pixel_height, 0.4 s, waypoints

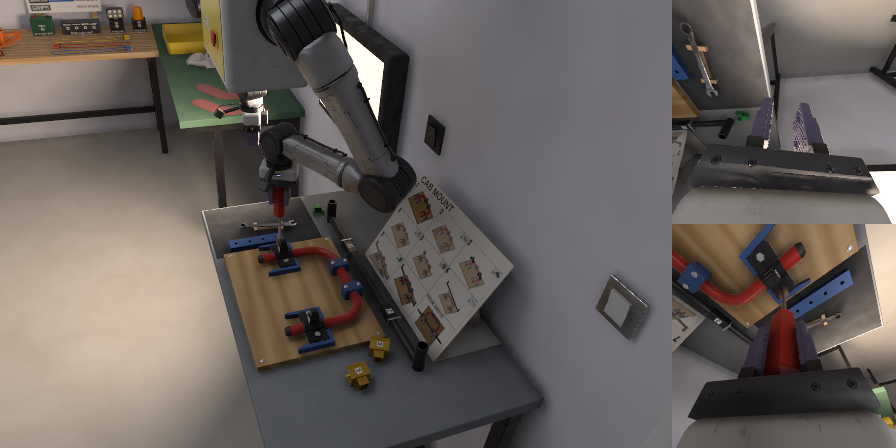R -105 790 1206, 0 100 0, -99 0 11, 29. L -218 786 1530, 0 100 0, -9 0 100, 28. Base. Camera 993, 3 58 81, 100 -6 0

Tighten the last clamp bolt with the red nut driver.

R278197204500488500471 L252138207 B500500500
